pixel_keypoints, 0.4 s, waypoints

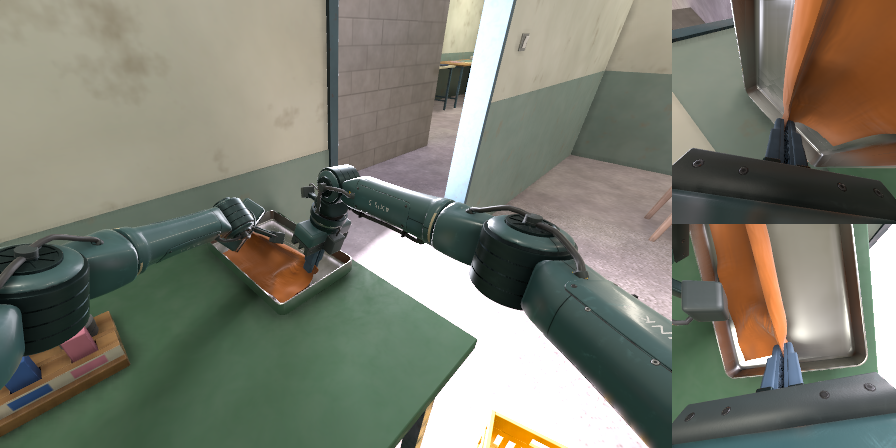R -54 88 658, -28 76 59, 69 -27 68, 3. L -219 15 767, -14 12 98, -54 82 -18, 3. Base. Head -6 31. Camera 472, 0 -85 -52

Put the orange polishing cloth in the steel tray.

R503495536481559529490553535 L417504525418514522425499521 B500500500 E500500
